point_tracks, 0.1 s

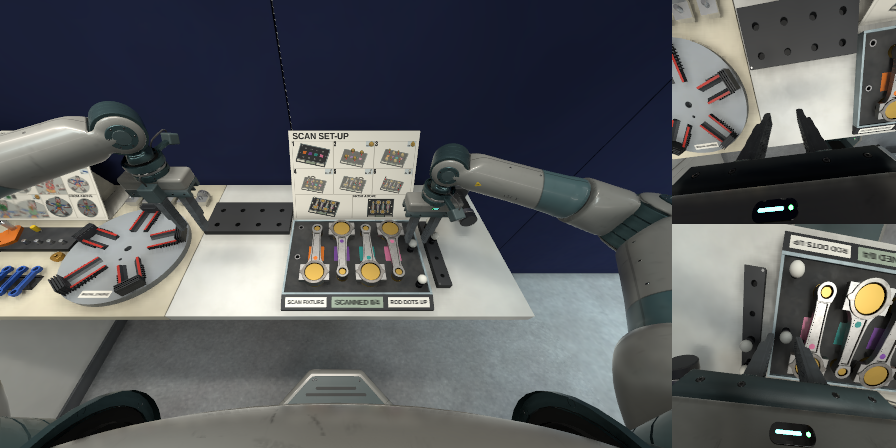R 240 42 671, 0 64 77, -100 0 0, 38. L -372 2 583, 0 64 77, 100 0 0, 46. Base. Head 0 50. Camera 602, 0 -64 -77
0: (427.8, 209.5, 0.579)
1: (424.7, 236.9, 0.671)
2: (405.4, 237.0, 0.671)
10: (165.3, 188.7, 0.491)
11: (204.8, 223.7, 0.583)
12: (179.4, 223.7, 0.583)
base: (0.000, 0.000, 0.000)
head: (0.001, 0.871)

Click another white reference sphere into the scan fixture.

0: (445.4, 198.0, 0.568)
1: (439.9, 227.6, 0.660)
2: (420.2, 227.6, 0.660)
10: (165.4, 188.8, 0.491)
11: (204.8, 223.8, 0.583)
12: (179.4, 223.7, 0.583)
head: (-0.001, 0.872)
